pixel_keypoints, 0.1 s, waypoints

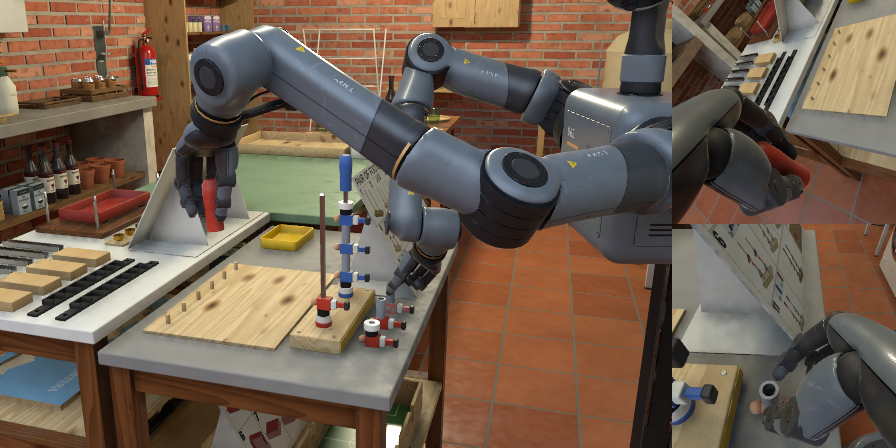R 126 131 1401, -54 74 40, 51 -8 85, 13, tips 17 26 123, 25 67 125, 6 44 75, -13 40 66. L -166 -23 933, 0 96 28, 54 23 -81, 15, tips 17 -32 123, 25 -63 124, 6 -64 124, -14 -59 121. Base. Camera 586, 0 -96 -29

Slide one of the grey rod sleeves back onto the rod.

R592532502555595504561592500t500500500i500500500r500500500 L376344500383476507377471494t501488497i500506498m500505498r500500500
